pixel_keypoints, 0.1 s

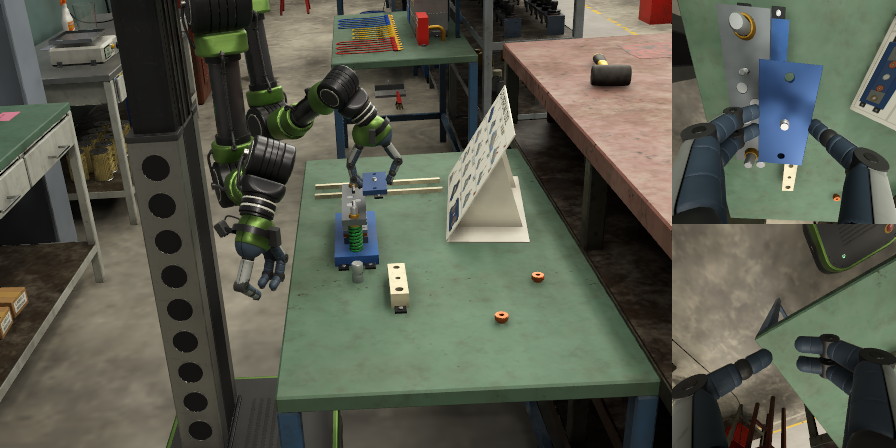R -129 123 1368, 6 91 42, 43 -40 81, 22, tips 0 -20 130, 12 19 130, -12 19 130. L 89 -103 1816, 6 91 41, 100 -5 -5, 50, tips 0 34 144, 12 -33 146, -12 -33 146. Base. Camera 822, -6 -91 -41

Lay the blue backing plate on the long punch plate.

R419511500421610502431595498t500500500i500500499m500500500 L533358500547431500523433499t500474493i500522495m500522495 B500500500
